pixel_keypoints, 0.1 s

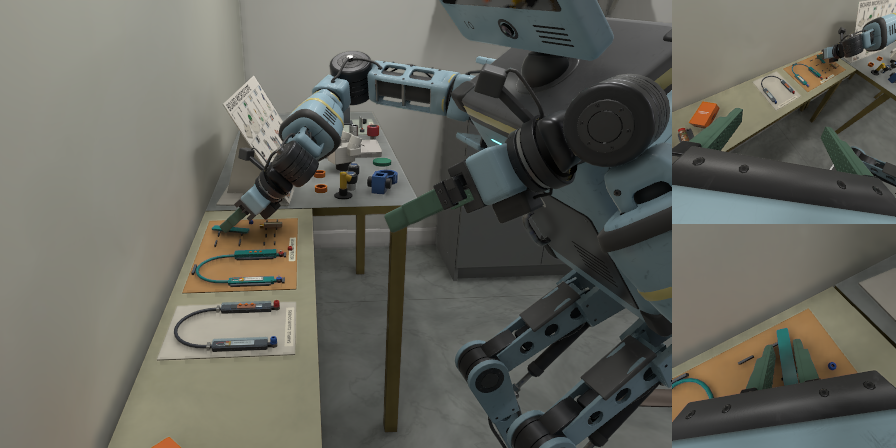R -227 -3 1189, -70 56 44, 24 -40 89, 26. L 103 -18 611, -64 34 69, 66 -21 72, 110. Base. Camera 504, -1 -91 -41

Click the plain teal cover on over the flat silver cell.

R430449500390504500398491500 L687408501
